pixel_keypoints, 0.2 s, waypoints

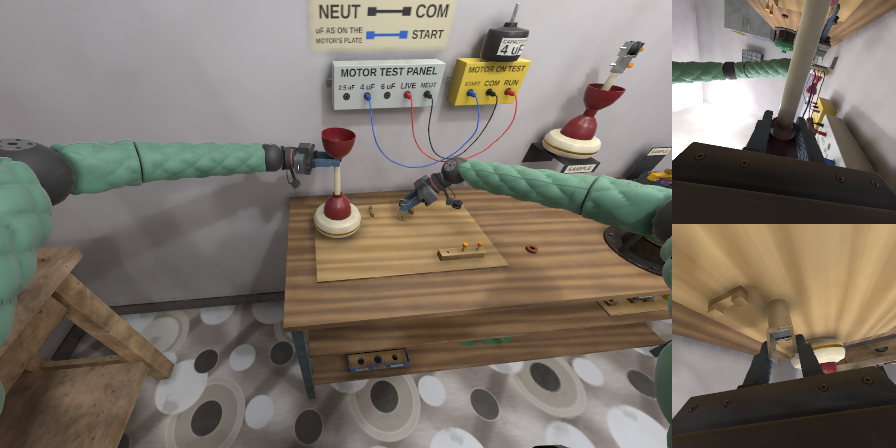R 253 -71 953, -67 50 55, -12 66 -74, 33. L 2 -197 782, 100 4 -7, 8 -66 74, 32. Base. Head -6 41. Camera 662, 0 -74 -67

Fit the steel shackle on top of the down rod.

R594442500566465496567476505 L462409517500406497500411527 B500500500 E500500
